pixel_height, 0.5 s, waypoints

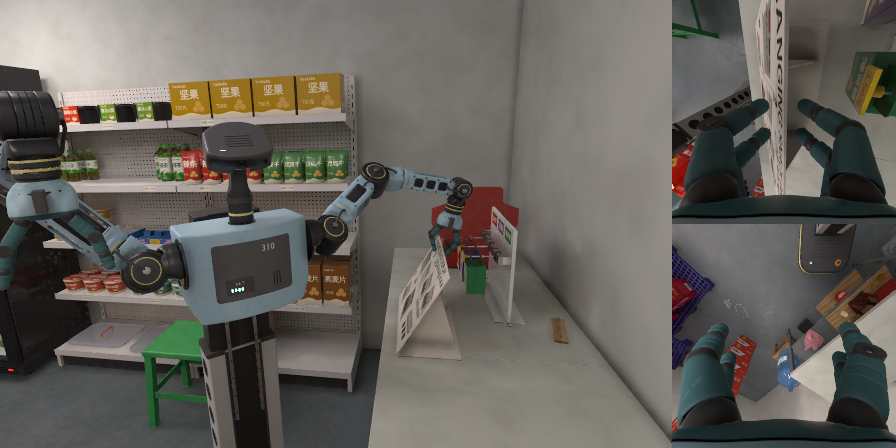R -428 197 566, 0 100 0, 85 0 52, 112, tips 19 -66 131, 19 66 131, -19 66 131, -19 -66 131. L 354 444 1334, -25 97 5, 95 26 -18, 29, tips 19 22 131, 19 -23 131, -19 -23 131, -19 21 131. Base. Camera 701, -1 25 97, 100 4 0

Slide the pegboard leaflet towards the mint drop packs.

R058266504i500500500m500500500 L442240283500500500501t500502501i500500500m500500500r500503500 B500500500
